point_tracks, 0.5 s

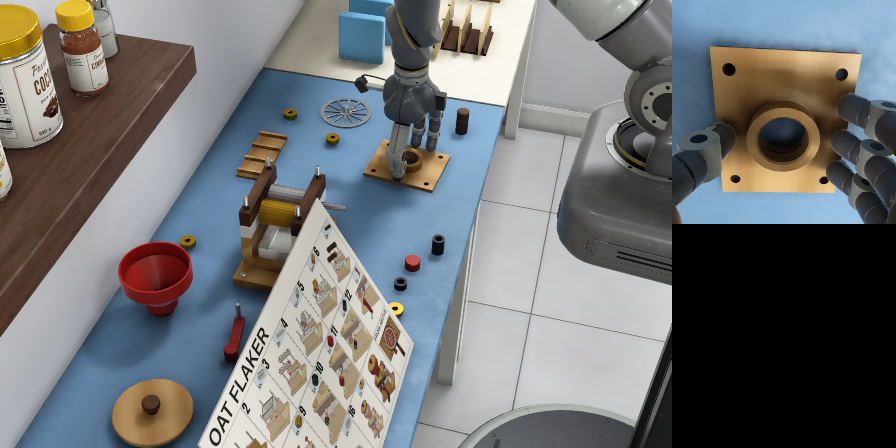R 134 -132 1728, 2 72 70, 38 -65 66, 75, tips 0 -50 176, 30 48 178, 0 48 178, -30 48 178. Base. Camera 1098, -1 -74 -67
0: (409.1, 100.4, 1.645)
1: (398.1, 167.9, 1.697)
2: (414.9, 137.5, 1.759)
3: (0.000, -0.050, 0.176)
4: (0.030, 0.048, 0.178)
5: (0.000, 0.048, 0.178)
6: (-0.030, 0.048, 0.178)
base: (0.000, 0.000, 0.000)

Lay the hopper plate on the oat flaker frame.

0: (409.1, 100.8, 1.645)
1: (399.8, 165.3, 1.703)
2: (413.6, 140.4, 1.754)
3: (0.000, -0.043, 0.176)
4: (0.030, 0.038, 0.178)
5: (0.000, 0.038, 0.178)
6: (-0.030, 0.039, 0.178)
